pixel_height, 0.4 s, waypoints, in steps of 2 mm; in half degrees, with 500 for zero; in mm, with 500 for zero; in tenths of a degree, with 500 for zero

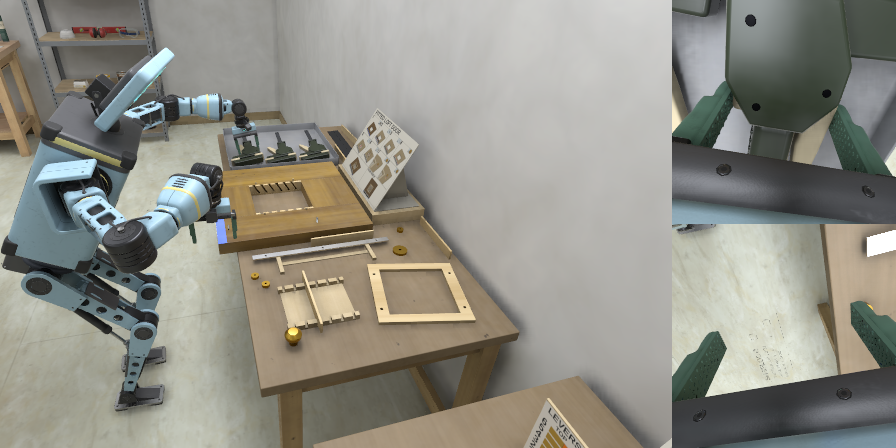R -348 774 1107, 0 100 0, 96 0 27, 110. L -394 856 1970, 16 99 -4, -95 14 -29, 81. Base. Camera 1712, 2 54 84, 100 -4 0

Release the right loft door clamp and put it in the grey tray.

R214236469 L248149427499500500491
